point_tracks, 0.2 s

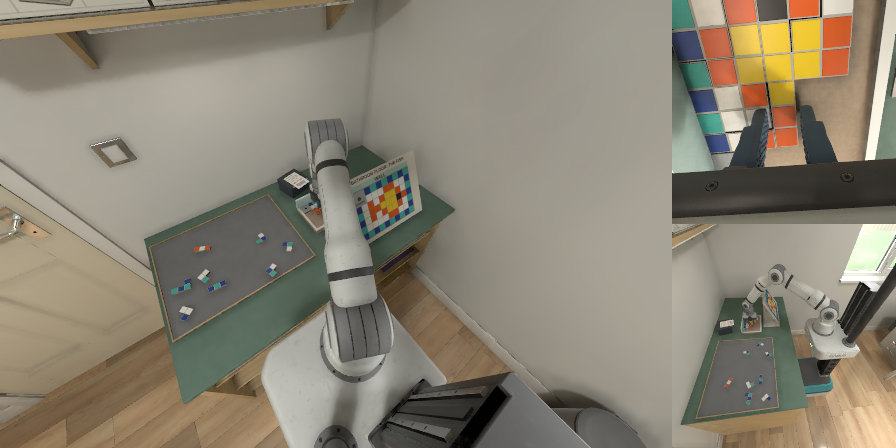R -69 -75 1070, 0 63 77, 59 63 -51, 27. Base. Head -36 51. Camera 827, 0 -63 -78
0: (319.3, 188.3, 0.977)
1: (317.9, 204.4, 1.082)
2: (323.4, 210.2, 1.058)
base: (0.000, 0.000, 0.000)
head: (-0.621, 0.890)

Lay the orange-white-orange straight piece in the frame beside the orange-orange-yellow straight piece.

0: (319.3, 188.3, 0.977)
1: (317.5, 203.9, 1.084)
2: (323.9, 210.8, 1.055)
